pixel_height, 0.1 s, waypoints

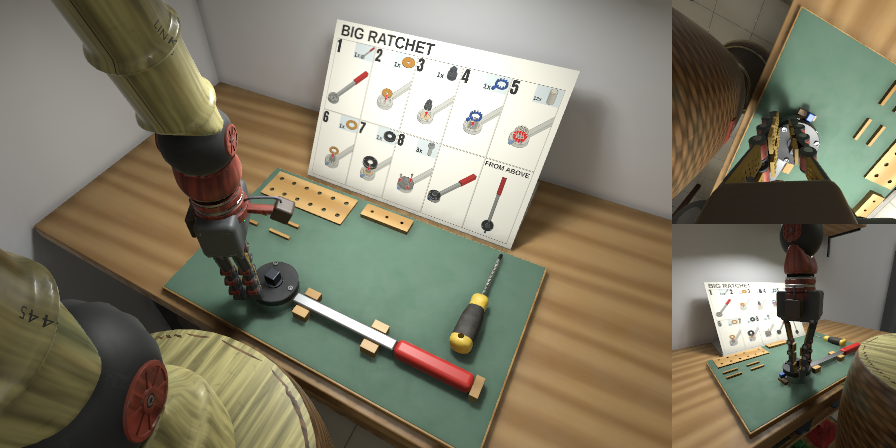R -170 588 403, 0 100 -1, 3 1 100, 14. Camera 654, -4 75 66, 100 6 0

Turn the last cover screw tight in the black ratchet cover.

R248284066500414501500
